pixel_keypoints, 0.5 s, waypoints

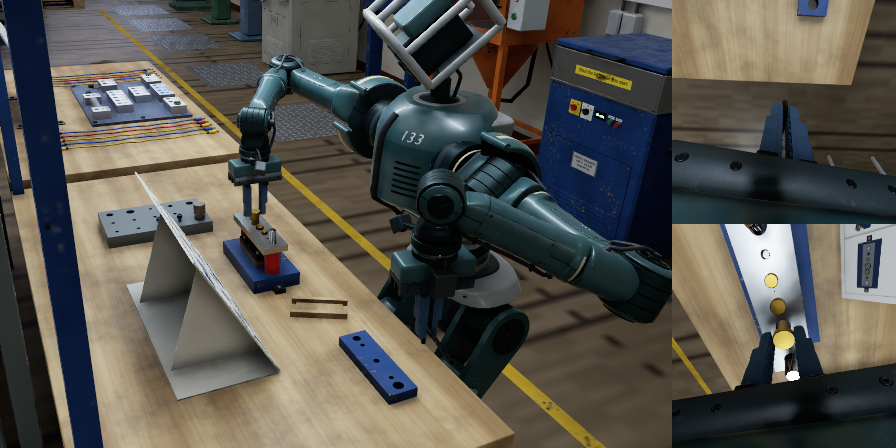R -185 -34 1596, -5 90 43, -89 16 -43, 23. L 131 151 1013, -4 90 44, 96 -9 26, 5. Base. Camera 809, 4 -90 -43

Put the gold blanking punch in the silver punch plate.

R419420507423492504414494510 L597545500594651499582653501
